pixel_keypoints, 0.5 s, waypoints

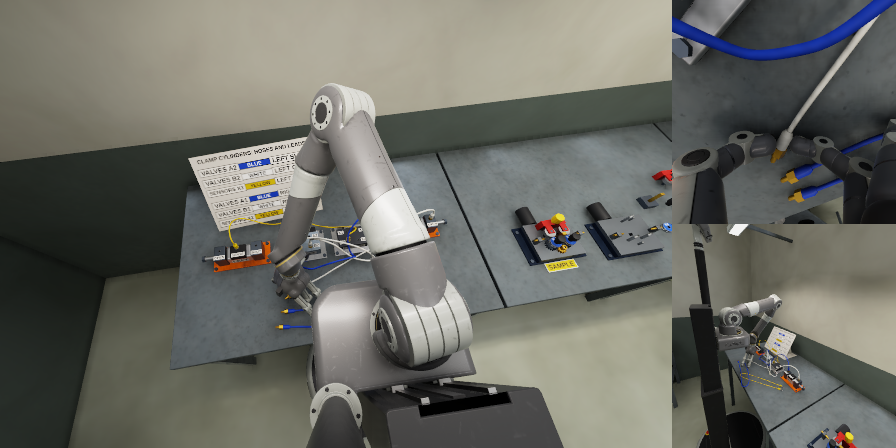R -151 249 975, -6 59 80, 86 45 -26, 14, tips 0 -21 158, 30 123 158, 0 16 160, -30 124 157. Base. Head -7 62. Camera 982, 0 -47 -88

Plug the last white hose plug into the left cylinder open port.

R454581501455601499459606503t500511494i500489509m500482490r500490508 E499500
